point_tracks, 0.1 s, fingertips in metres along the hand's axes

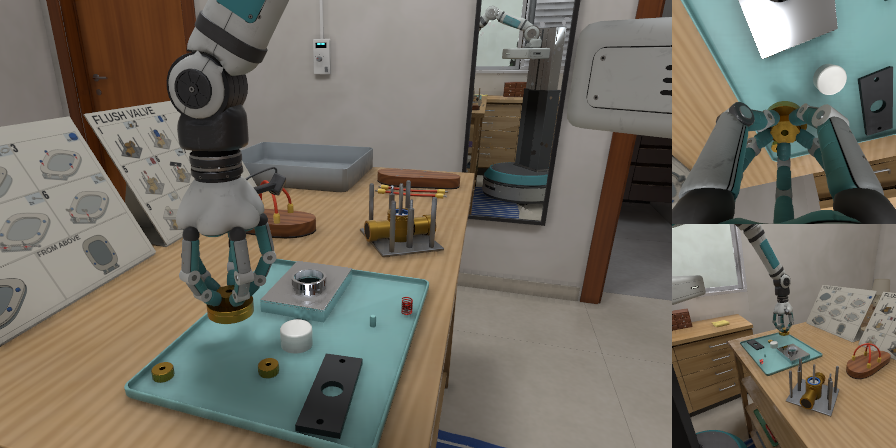R -139 83 599, 1 94 35, -3 35 -94, 30, tips 0 -22 146, 22 -6 146, 13 19 146, -14 19 146, -21 -7 146. Base. Camera 372, -1 -94 -35
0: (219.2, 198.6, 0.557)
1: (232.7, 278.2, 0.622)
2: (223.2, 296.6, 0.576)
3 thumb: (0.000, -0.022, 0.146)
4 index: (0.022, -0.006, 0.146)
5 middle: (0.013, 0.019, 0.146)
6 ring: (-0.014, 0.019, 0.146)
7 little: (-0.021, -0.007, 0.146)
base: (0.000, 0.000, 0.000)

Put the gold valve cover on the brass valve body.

0: (249.7, 171.1, 0.588)
1: (258.1, 251.8, 0.646)
2: (254.4, 262.5, 0.614)
3 thumb: (0.000, -0.008, 0.139)
4 index: (-0.001, 0.000, 0.134)
5 middle: (0.001, 0.002, 0.134)
6 ring: (-0.002, 0.002, 0.135)
7 little: (0.000, 0.000, 0.133)
